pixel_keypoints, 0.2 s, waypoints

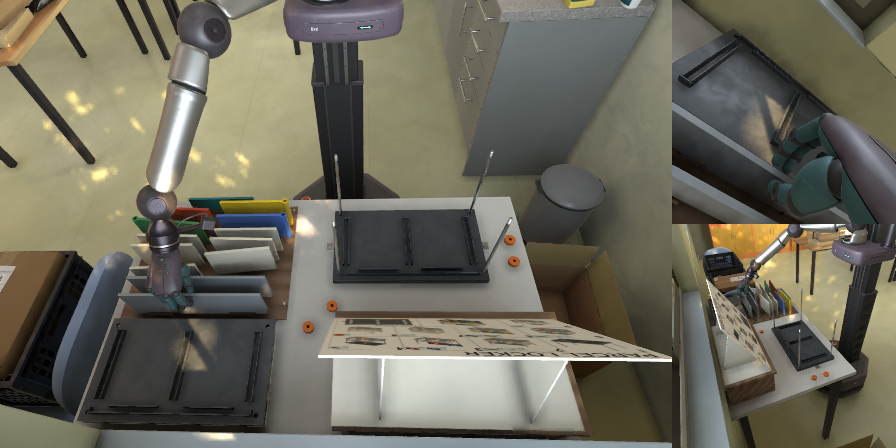R -342 166 904, 6 57 82, -3 82 -57, 14, tips 15 32 125, 23 61 125, 6 61 126, -10 40 66, -22 39 60. Base. Camera 917, -6 -57 -82

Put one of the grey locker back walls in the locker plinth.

R331569500353599497351613504t500506500i500496501m500494500r500500500l500500500
